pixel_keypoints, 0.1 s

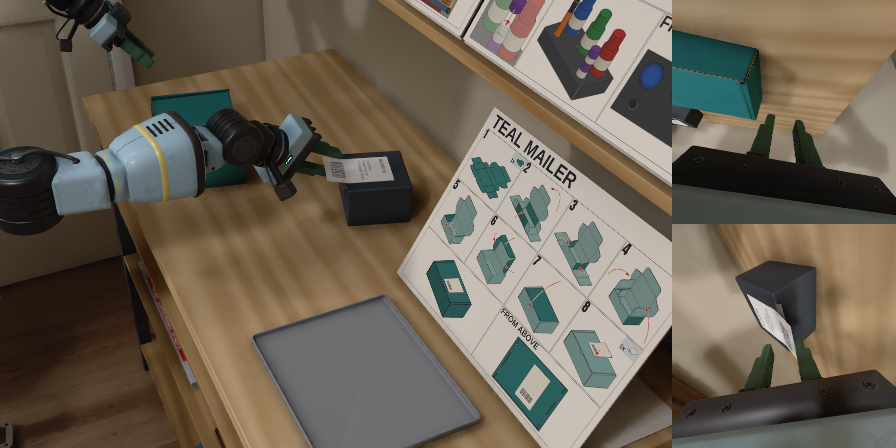R -13 -106 1420, 68 12 72, -57 70 42, 30. L -378 -333 1677, 65 53 54, -18 -58 79, 26. Base. Camera 1667, 0 -81 -59

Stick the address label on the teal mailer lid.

R441386500495399505488412496 L264191500
